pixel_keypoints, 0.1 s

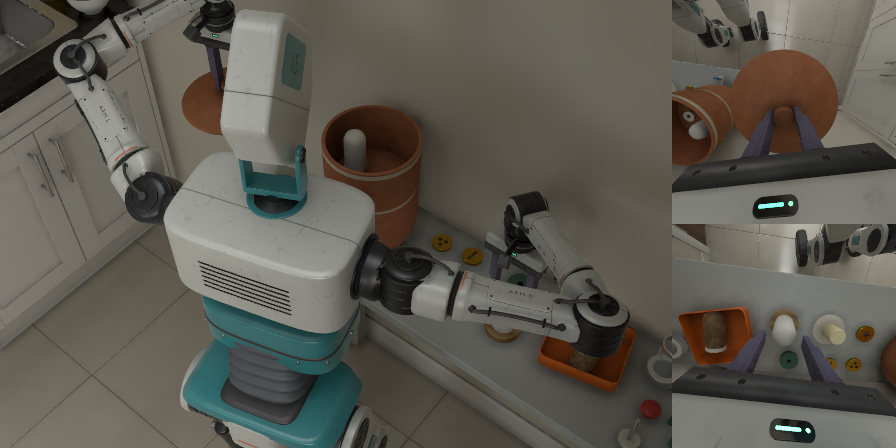R 364 141 1781, 3 65 76, -75 -49 45, 66. L -230 -300 1857, 3 65 76, -92 -28 28, 37. Base. Camera 1596, -3 -65 -76

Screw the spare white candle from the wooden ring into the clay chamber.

R677558512688627511654594511 L386225499389290496397294502 B500500500
